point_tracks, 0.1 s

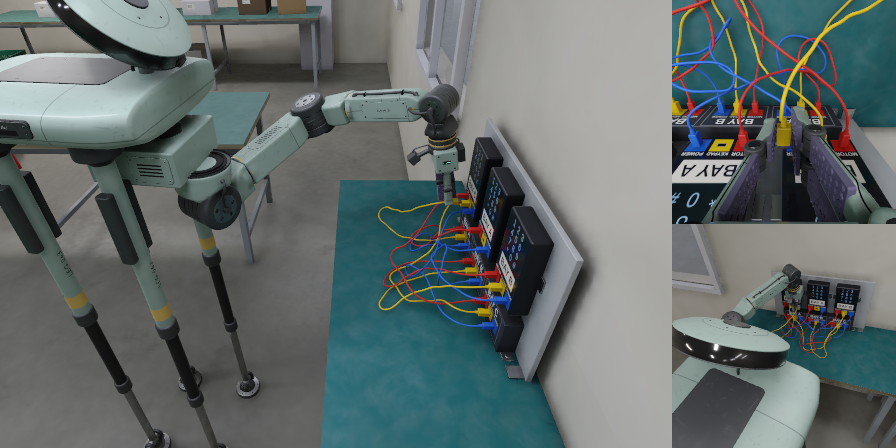R 283 -70 1059, 23 79 57, 4 -60 80, 15. Base. Camera 777, -2 -80 -59
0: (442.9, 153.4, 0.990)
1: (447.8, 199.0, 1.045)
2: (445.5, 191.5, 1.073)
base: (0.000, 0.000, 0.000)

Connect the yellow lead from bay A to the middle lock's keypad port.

0: (444.9, 170.2, 0.945)
1: (449.5, 215.2, 1.005)
2: (448.1, 210.5, 1.021)
